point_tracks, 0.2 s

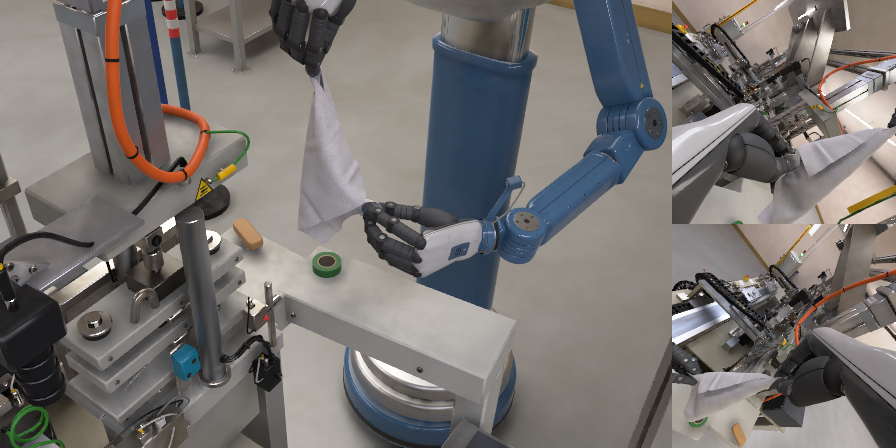R -35 -275 1263, -19 71 68, -52 52 -68, 0, tips 23 68 174, 31 82 180, 6 66 176, -18 70 173, -39 73 155. L 72 -23 1382, -87 -40 29, 49 -56 67, 0, tips 21 -60 177, 29 -76 180, 5 -71 178, -18 -70 173, -39 -73 155. Camera 1087, -1 -78 -63
0: (327.3, -7.9, 1.181)
1: (317.2, 55.8, 1.270)
2: (310.8, 60.2, 1.256)
3: (0.023, 0.068, 0.174)
4: (0.031, 0.082, 0.180)
5: (0.006, 0.066, 0.176)
6: (-0.018, 0.070, 0.173)
7: (-0.039, 0.073, 0.155)
10: (434.0, 237.4, 1.347)
11: (376.8, 207.4, 1.389)
12: (371.9, 213.4, 1.375)
13: (0.021, -0.060, 0.177)
14: (0.029, -0.076, 0.180)
15: (0.005, -0.071, 0.178)
16: (-0.018, -0.070, 0.173)
17: (-0.039, -0.073, 0.155)

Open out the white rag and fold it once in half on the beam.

0: (327.6, -7.7, 1.181)
1: (317.4, 55.9, 1.270)
2: (311.0, 60.3, 1.256)
3: (0.025, 0.092, 0.162)
4: (0.028, 0.058, 0.171)
5: (0.006, 0.061, 0.173)
10: (434.1, 237.6, 1.347)
11: (377.0, 207.6, 1.389)
12: (372.0, 213.6, 1.375)
13: (0.026, -0.096, 0.161)
14: (0.028, -0.052, 0.170)
15: (0.006, -0.061, 0.174)
